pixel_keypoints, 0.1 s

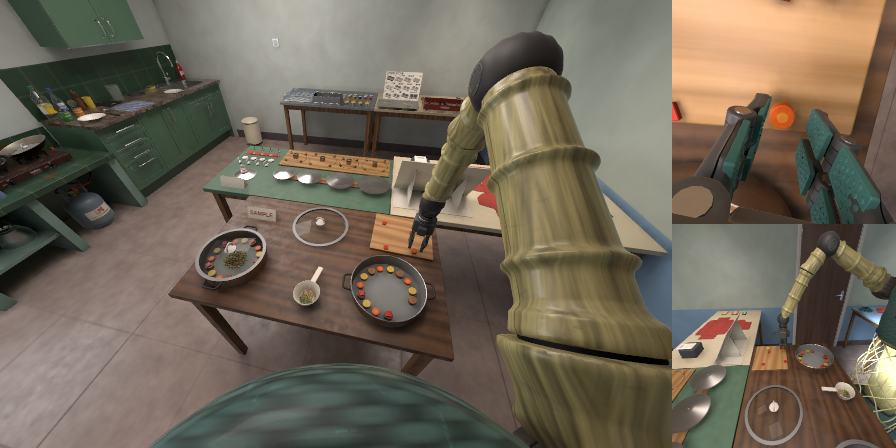R 349 85 965, 0 73 69, 89 30 -33, 35. Camera 803, 0 -72 -69

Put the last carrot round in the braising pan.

R586501507572527507585533507
